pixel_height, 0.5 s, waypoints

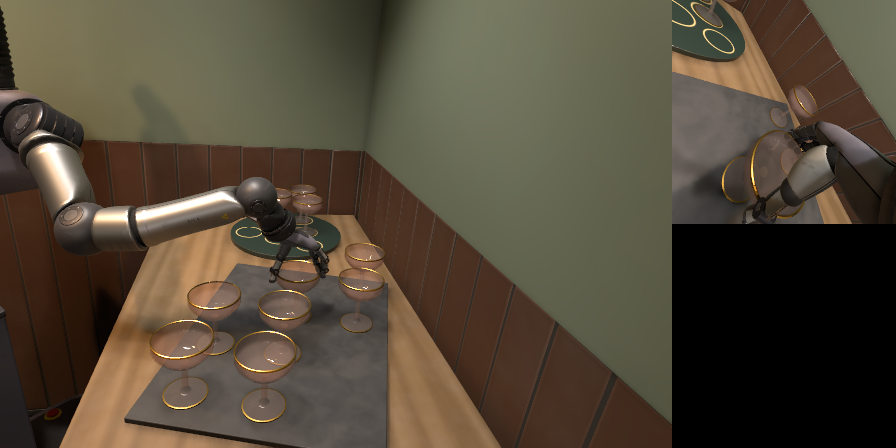R -41 421 762, -1 100 0, 85 1 53, 81, tips 13 -15 101, 17 90 104, 3 85 105, -10 84 102. Base. Camera 525, 3 37 93, 100 -8 0

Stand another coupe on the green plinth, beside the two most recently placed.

R297273104500500499490t501531505i500482504m500490500r500499500 B500500500
